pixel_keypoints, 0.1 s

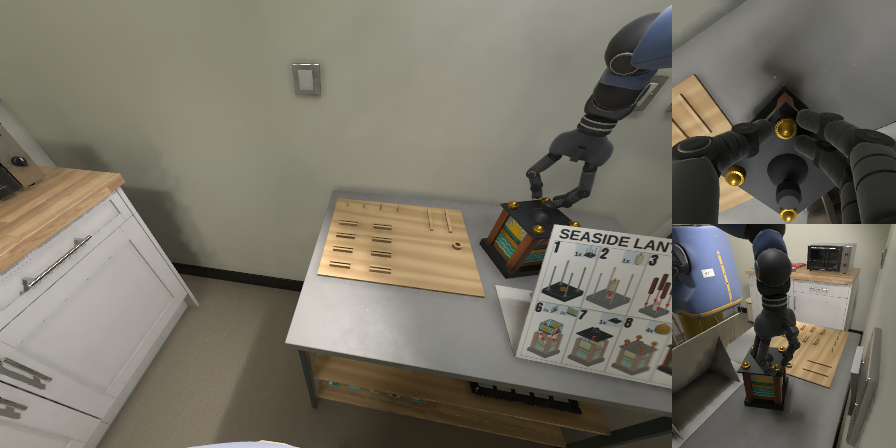R 569 -75 702, 0 74 67, 74 45 -50, 24, tips 0 -24 176, 15 23 178, -15 23 178. Base. Camera 612, -1 -74 -68

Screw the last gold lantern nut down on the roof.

R737396500699455492721459507t500500500i500501500m500501500
